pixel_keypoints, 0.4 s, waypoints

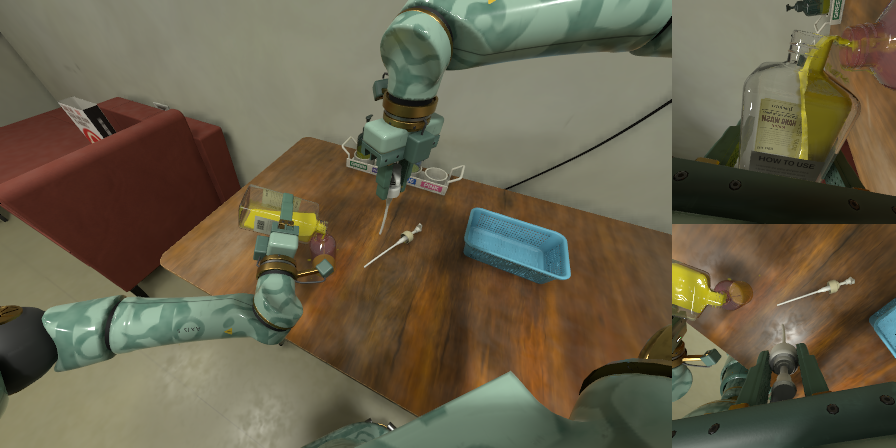R 97 -64 428, 0 67 74, 86 -38 34, 30. L -109 -24 513, -5 -78 62, -33 60 73, 72. Base. Head -20 48. Camera 554, 0 -67 -74

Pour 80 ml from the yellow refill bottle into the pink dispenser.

R568344500544450503564439498 L442553490444497486453458497 B500500500 E501500
